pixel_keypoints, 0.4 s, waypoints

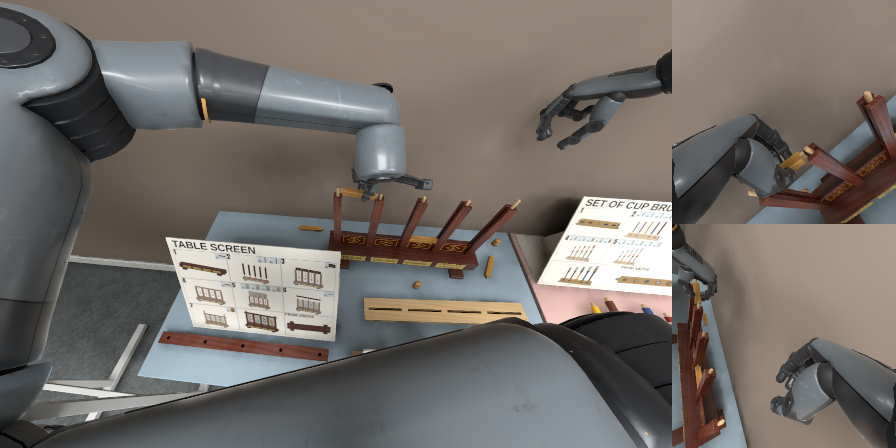R 441 -174 449, 0 57 82, -53 -69 49, 20, tips 17 29 124, 25 65 125, 6 65 125, -13 40 67. L 73 -79 557, -12 54 83, -13 82 -56, 10, tips 17 -35 123, 25 -61 125, 6 -61 124, -14 -43 57. Base. Head -12 55. Camera 722, 0 -57 -82

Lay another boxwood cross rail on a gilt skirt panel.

R778267500729378497707361503t500499500i500500500m500501500r500500500 L543400516529460518529451508t504469486i498519492m500515492r500500500 B500500500
